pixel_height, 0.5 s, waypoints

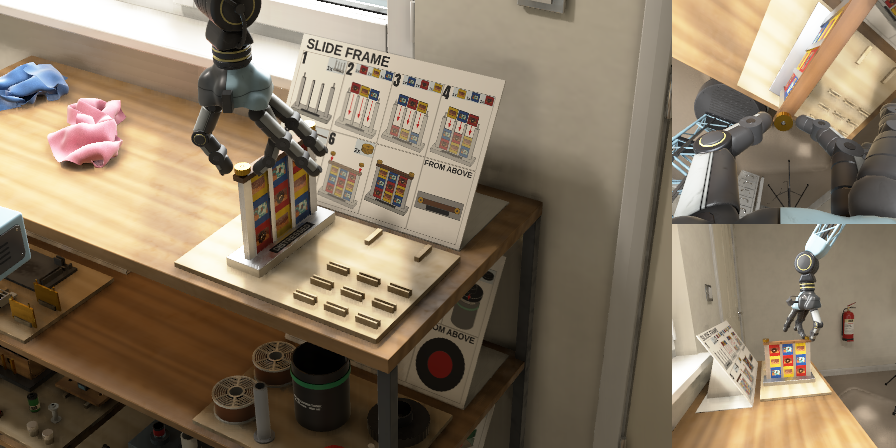R -178 862 1575, 0 100 1, 99 0 -12, 31, tips 0 -28 175, 30 122 159, 0 26 177, -30 121 161. Camera 1075, -2 53 85, 100 3 0

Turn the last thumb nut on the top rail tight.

R241161213500501500493t500504501i500501499m500496501r500504497
